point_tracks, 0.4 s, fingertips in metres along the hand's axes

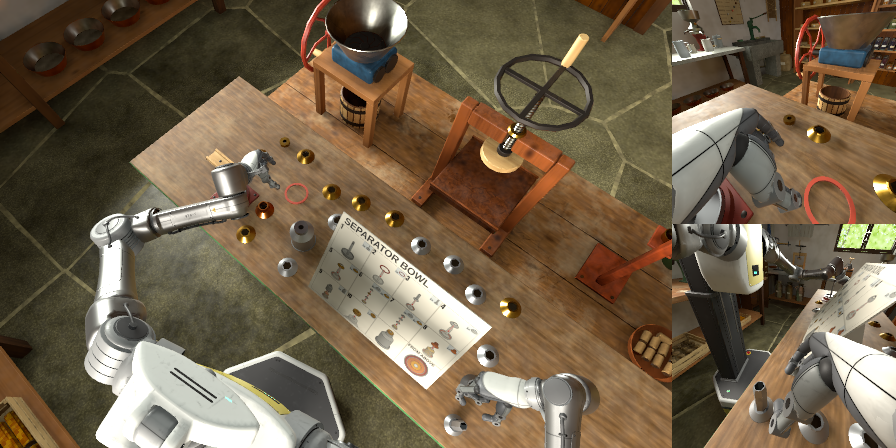R 321 438 957, -29 72 62, -81 -53 24, 25, tips 15 22 122, 17 80 123, 7 47 80, -10 44 72. L -191 -158 1269, 49 28 82, 25 86 -44, 49, tips 11 -6 134, 16 -96 136, 6 -47 81, -11 -43 72. Base. Camera 1155, 0 -41 -91
0: (499.9, 385.4, 0.882)
1: (480.6, 416.0, 0.951)
2: (463.3, 403.6, 0.962)
3 thumb: (0.015, 0.022, 0.122)
4 index: (0.017, 0.080, 0.123)
5 middle: (0.007, 0.047, 0.080)
6 ring: (-0.010, 0.044, 0.072)
10: (248.0, 156.1, 1.170)
11: (275.7, 181.4, 1.253)
12: (271.8, 163.4, 1.284)
13 thumb: (0.011, -0.006, 0.134)
14 index: (0.016, -0.096, 0.136)
15 middle: (0.006, -0.047, 0.081)
16 ring: (-0.011, -0.043, 0.072)
base: (0.000, 0.000, 0.000)

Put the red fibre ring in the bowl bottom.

0: (500.0, 385.6, 0.882)
1: (480.8, 416.2, 0.952)
2: (463.5, 403.8, 0.962)
4 index: (0.016, 0.080, 0.123)
6 ring: (-0.010, 0.044, 0.071)
10: (258.1, 168.7, 1.159)
11: (285.3, 193.4, 1.242)
12: (281.2, 174.8, 1.273)
15 middle: (0.006, -0.048, 0.080)
16 ring: (-0.011, -0.043, 0.071)
